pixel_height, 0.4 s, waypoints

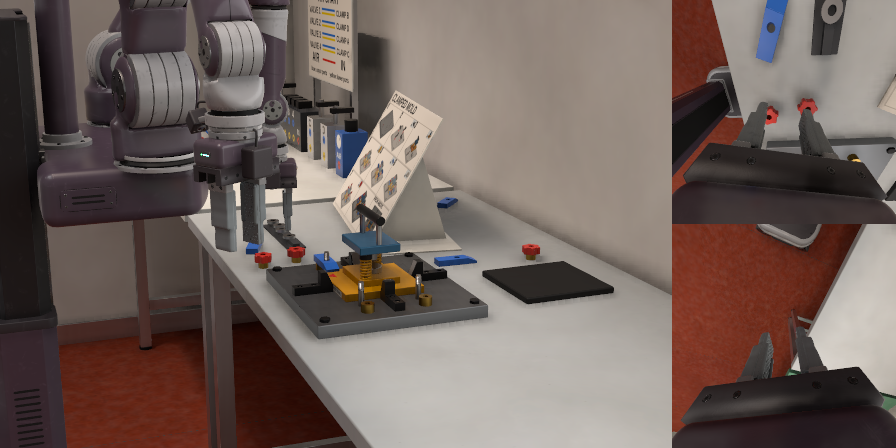R -121 341 1238, 0 100 0, 67 0 74, 34. L -128 516 1963, 1 100 0, 100 -1 9, 46. Base. Camera 592, 0 26 97, 100 1 0

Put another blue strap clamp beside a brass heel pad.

R238235252500500500500 L246220061500515500500 B500500500
